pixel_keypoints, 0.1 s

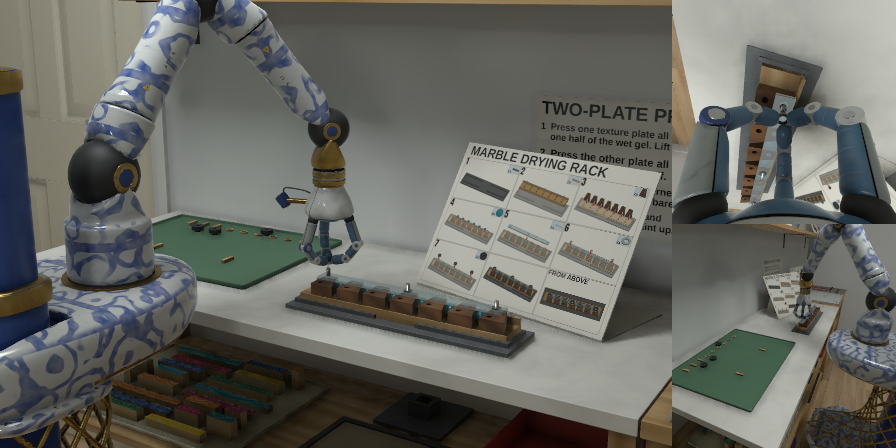R -12 73 1736, 0 97 25, 75 -17 64, 10, tips 0 -14 131, 11 6 131, -11 6 131. Base. Camera 597, -1 -97 -26

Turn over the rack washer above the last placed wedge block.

R492469501488565503497562500t500501499i498499499m503499499 B500500500
